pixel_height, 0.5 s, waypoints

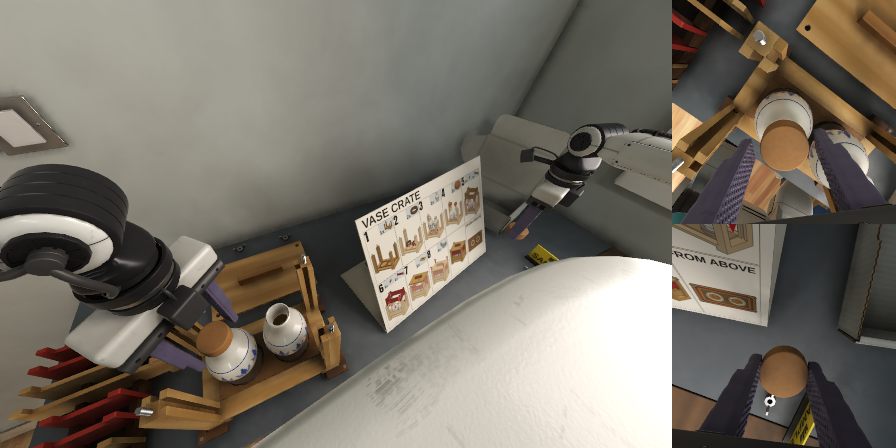R 504 467 416, 1 100 1, 79 -1 62, 46. L -189 372 109, 0 100 0, 37 0 93, 62. Base. Head -30 47. Camera 578, 0 73 68, 100 0 0

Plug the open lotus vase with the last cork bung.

R490236138499500501490 L148342264500500500500 B500500500
